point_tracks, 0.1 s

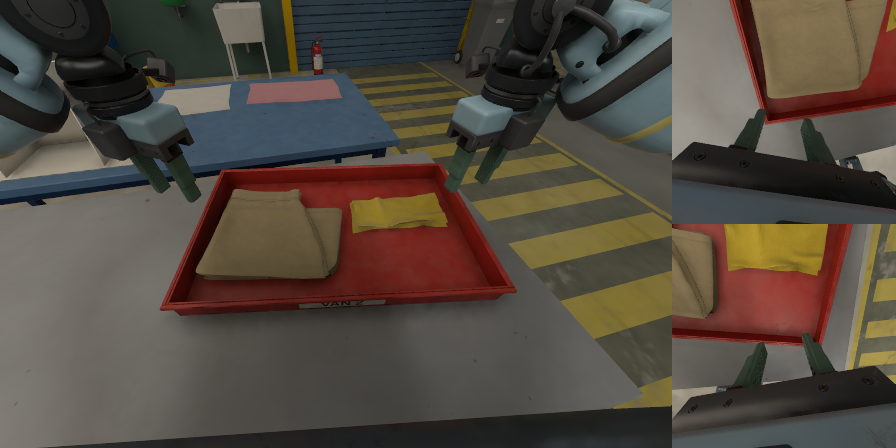R 209 -71 380, 1 67 75, 94 -27 23, 50. L -243 -55 365, 0 67 75, 94 26 -23, 50. Base. Head -3 48. Camera 480, 0 -67 -74
0: (507.5, 97.9, 0.290)
1: (449.1, 183.1, 0.372)
2: (484.9, 173.1, 0.388)
10: (122.7, 105.3, 0.275)
11: (193.3, 192.2, 0.357)
12: (156.8, 181.9, 0.373)
base: (0.000, 0.000, 0.000)
head: (-0.052, 0.840)

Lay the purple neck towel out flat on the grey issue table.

0: (507.4, 97.8, 0.290)
1: (449.0, 183.0, 0.372)
2: (484.9, 173.0, 0.388)
10: (122.4, 105.3, 0.275)
11: (193.3, 192.3, 0.357)
12: (156.5, 181.9, 0.373)
base: (-0.003, 0.025, 0.003)
